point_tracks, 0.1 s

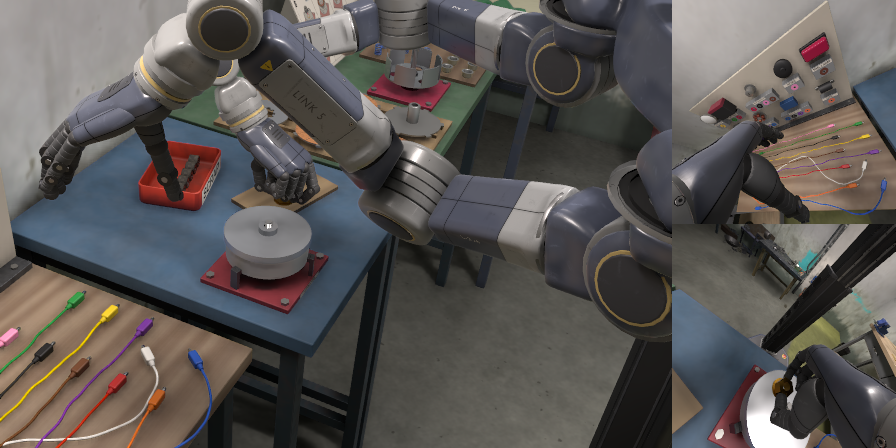R -81 -35 1214, -9 81 58, 92 29 -26, 10, tips 18 29 107, 18 63 108, 6 45 63, -10 43 56, -22 42 51. L -227 -42 823, -9 81 58, 99 12 -1, 96, tips 15 12 123, 21 -106 124, 4 -106 125, -13 -107 122, -28 -104 102. Base. Camera 803, 9 -81 -58
0: (287.2, 131.9, 1.144)
1: (273.9, 197.5, 1.218)
2: (291.4, 203.1, 1.210)
3: (0.018, 0.029, 0.107)
4: (0.018, 0.063, 0.108)
5: (0.006, 0.045, 0.063)
6: (-0.010, 0.043, 0.056)
7: (-0.022, 0.042, 0.051)
10: (108.6, 77.4, 0.753)
11: (172.2, 189.7, 0.822)
12: (62.1, 176.2, 0.823)
13: (0.015, 0.012, 0.123)
14: (0.021, -0.106, 0.124)
15: (0.004, -0.106, 0.125)
16: (-0.013, -0.107, 0.122)
17: (-0.028, -0.104, 0.102)
base: (0.000, 0.000, 0.000)

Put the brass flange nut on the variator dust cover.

0: (274.7, 142.9, 1.126)
1: (264.4, 210.2, 1.197)
2: (277.0, 213.0, 1.194)
3: (0.018, 0.038, 0.102)
4: (0.020, 0.052, 0.103)
7: (-0.021, 0.042, 0.051)
10: (108.9, 77.1, 0.753)
11: (172.4, 189.4, 0.822)
12: (62.3, 175.8, 0.823)
